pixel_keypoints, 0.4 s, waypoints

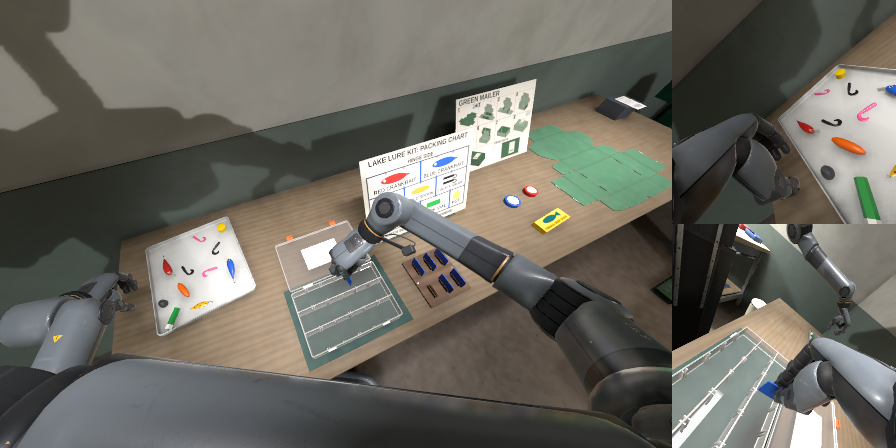R 27 132 648, -6 61 79, -89 33 -32, 0, tips 16 38 124, 24 51 125, 6 52 125, -13 42 57. L -545 192 639, -2 55 83, 40 77 -50, 34, tips 17 -21 123, 26 -72 124, 6 -72 124, -13 -40 66. Base. Head 6 54. Camera 729, 0 -58 -81

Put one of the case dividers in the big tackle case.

R499541524500572523492578519t502518494i499493497m500494497r500499500 L257583499294623496295591502t500500500i500500500m500500500r500500500 B500500500
